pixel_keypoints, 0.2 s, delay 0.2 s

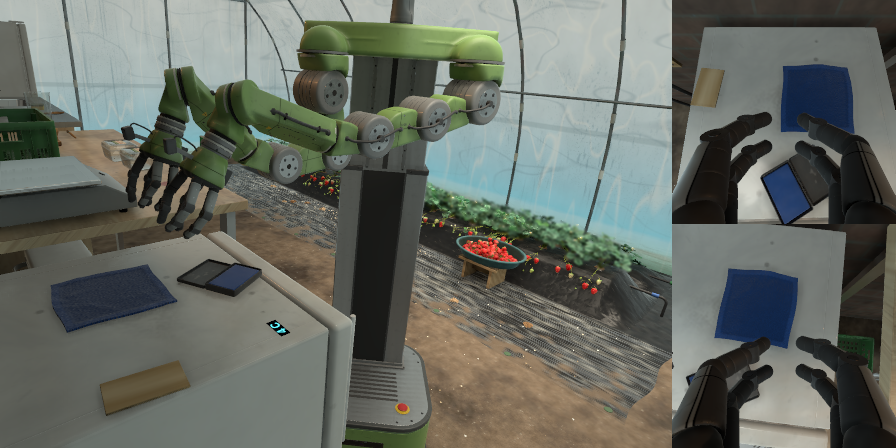R -404 -50 910, -33 94 3, -75 -28 60, 28, tips 18 -22 147, 18 21 146, -18 21 146, -18 -21 146. L -294 0 787, -47 88 -2, -62 -31 72, 27, tips 18 22 147, 18 -22 147, -18 -22 147, -18 22 147. Camera 453, 6 -93 -35

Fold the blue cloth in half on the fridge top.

R329408514318492512306482516t500500500i500500500m500500500r500500500 L372441517337519519347533515i500500500m500500500r500500500
